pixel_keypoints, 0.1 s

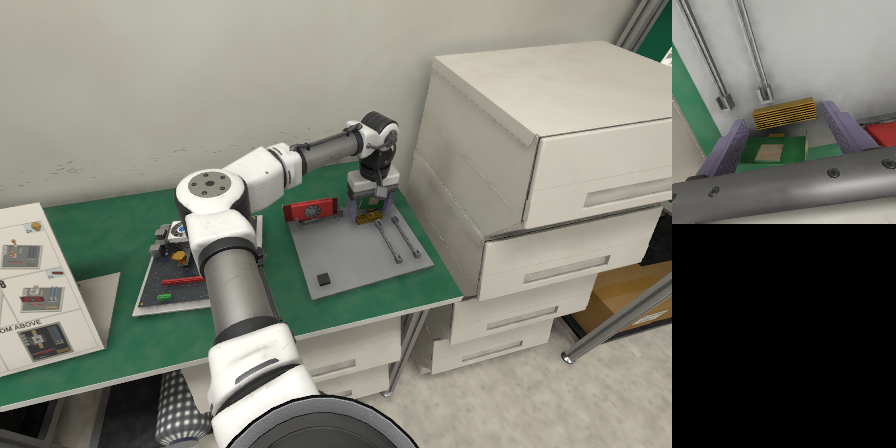R 86 -32 797, 0 69 72, -95 23 -21, 83. Base. Camera 594, 0 -69 -72

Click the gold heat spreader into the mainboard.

R537429513550478512514491512 B500500500
